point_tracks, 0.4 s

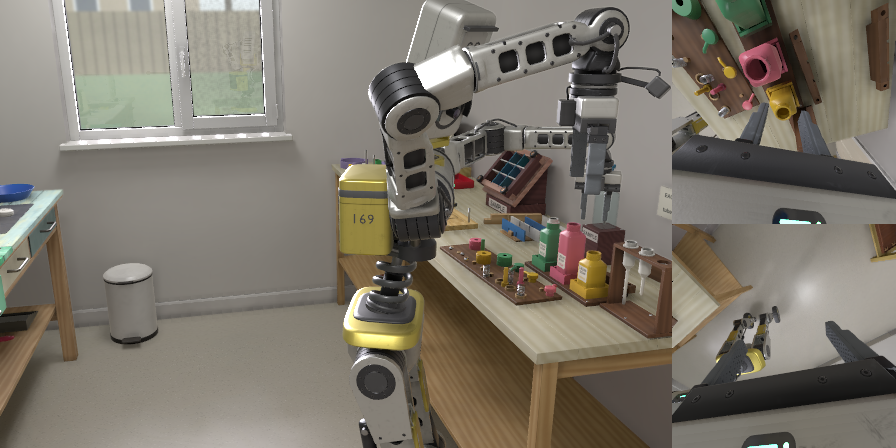R 371 -70 939, 1 96 28, -18 28 -94, 110. L 695 -23 1695, 2 96 28, 93 9 -35, 43. Base. Camera 1534, -1 -96 -28
0: (591.8, 94.2, 0.905)
1: (575.7, 167.4, 1.000)
2: (592.5, 185.8, 0.877)
10: (597.7, 170.6, 1.661)
11: (605.7, 215.3, 1.684)
12: (580.6, 213.4, 1.706)
base: (0.000, 0.000, 0.000)

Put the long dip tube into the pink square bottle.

0: (591.8, 94.3, 0.905)
1: (575.7, 167.5, 1.000)
2: (592.5, 185.9, 0.877)
10: (623.2, 177.3, 1.575)
11: (631.0, 224.9, 1.594)
12: (604.5, 221.5, 1.625)
